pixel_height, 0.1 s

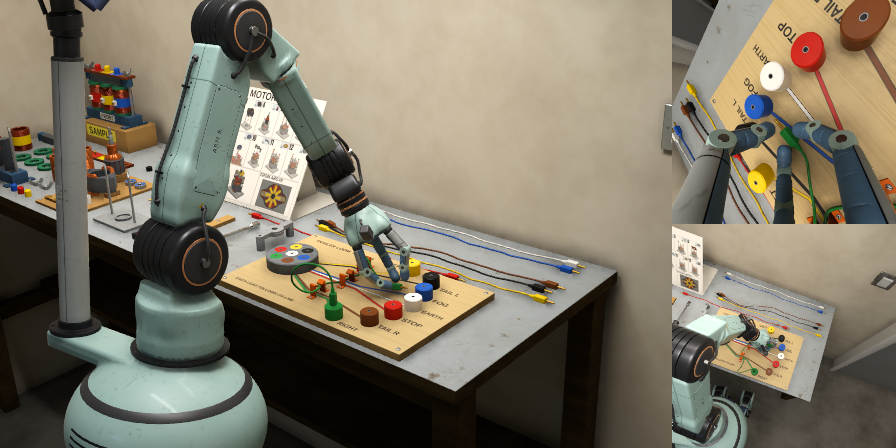R 80 736 1505, 45 86 -23, -77 51 39, 24, tips 0 -20 147, 17 10 147, -17 10 146. Base. Camera 782, -2 38 92, 100 5 0

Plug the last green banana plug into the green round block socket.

R394278043500500500499t500500500i500500500m500500500 B500500500
